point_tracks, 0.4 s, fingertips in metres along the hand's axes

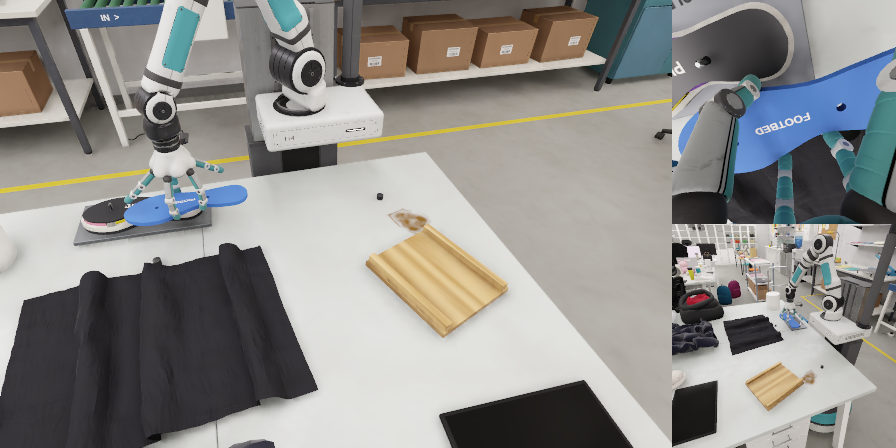R -389 -66 1056, -1 76 65, 55 55 -63, 93, tips 0 -51 156, 120 -39 122, 33 45 153, -32 47 153, -118 -38 124. Base. Camera 765, 2 -75 -66
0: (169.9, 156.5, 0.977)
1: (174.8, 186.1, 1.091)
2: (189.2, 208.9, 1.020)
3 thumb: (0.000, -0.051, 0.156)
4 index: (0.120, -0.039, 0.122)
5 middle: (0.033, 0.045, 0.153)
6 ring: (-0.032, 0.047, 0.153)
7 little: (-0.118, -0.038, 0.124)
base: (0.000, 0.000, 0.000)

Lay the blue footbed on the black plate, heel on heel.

0: (124.8, 148.2, 1.003)
1: (136.0, 178.7, 1.114)
2: (143.5, 198.5, 1.050)
3 thumb: (0.000, -0.040, 0.155)
4 index: (0.119, -0.039, 0.122)
5 middle: (0.031, 0.039, 0.153)
6 ring: (-0.032, 0.040, 0.153)
